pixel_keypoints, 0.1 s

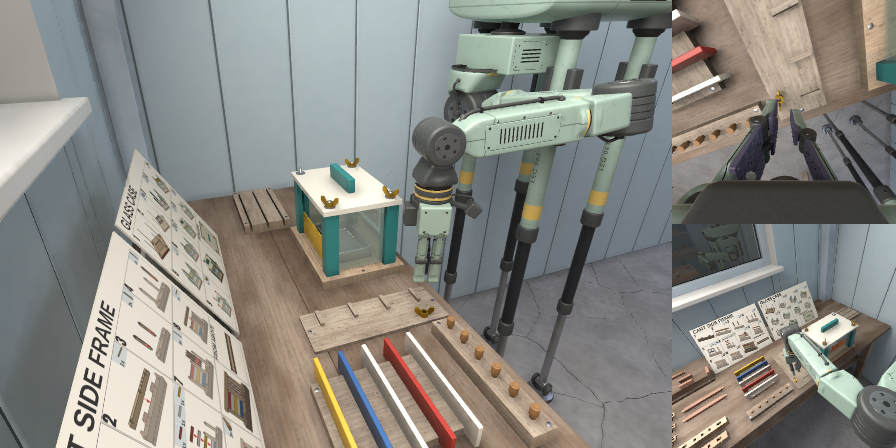R 167 86 761, 1 89 45, 3 -45 89, 16. Base. Camera 1252, -1 -89 -45

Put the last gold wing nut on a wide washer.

R594508509590599508586583508
